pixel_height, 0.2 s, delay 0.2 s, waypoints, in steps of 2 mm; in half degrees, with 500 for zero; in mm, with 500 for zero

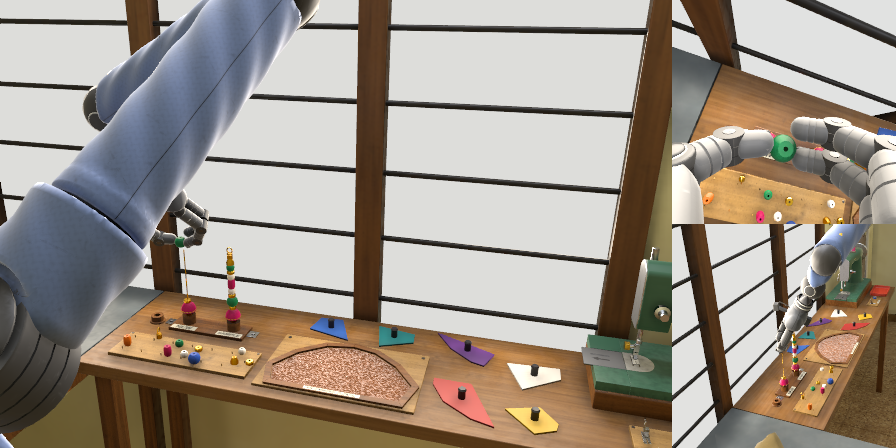R -332 487 1257, 18 87 47, 98 -17 -7, 15, tips 0 -21 158, 15 15 159, -15 18 161. Camera 1493, 0 33 94, 100 -1 0

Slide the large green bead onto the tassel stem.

R182239503501497501497t500501500i500501500m500495498
